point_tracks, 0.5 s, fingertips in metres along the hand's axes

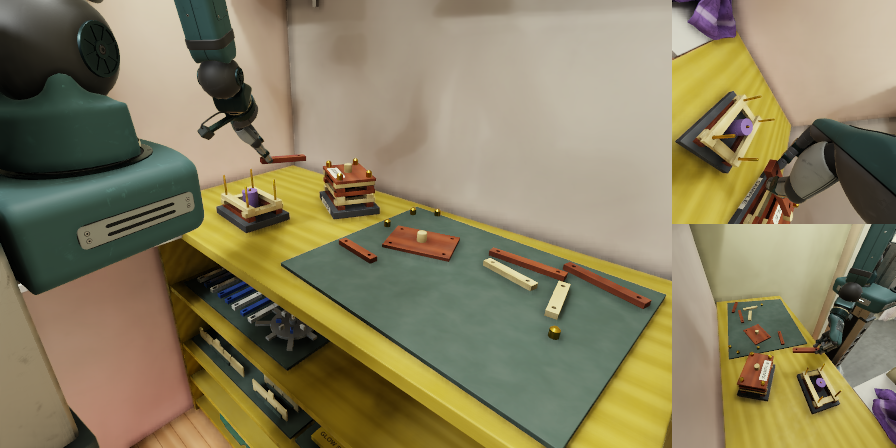R -162 -158 914, 48 67 56, -40 -40 83, 8, tips 15 30 125, 16 60 126, 6 45 63. Base. Camera 424, -1 -91 -42
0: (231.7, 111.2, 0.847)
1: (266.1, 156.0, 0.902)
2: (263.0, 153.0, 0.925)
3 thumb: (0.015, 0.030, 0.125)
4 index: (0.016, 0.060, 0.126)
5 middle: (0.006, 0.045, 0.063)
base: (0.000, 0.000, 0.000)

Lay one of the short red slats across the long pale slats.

0: (195.6, 108.2, 0.899)
1: (229.3, 149.1, 0.969)
2: (226.1, 147.3, 0.983)
3 thumb: (0.016, 0.039, 0.122)
4 index: (0.017, 0.051, 0.123)
5 middle: (0.006, 0.045, 0.062)
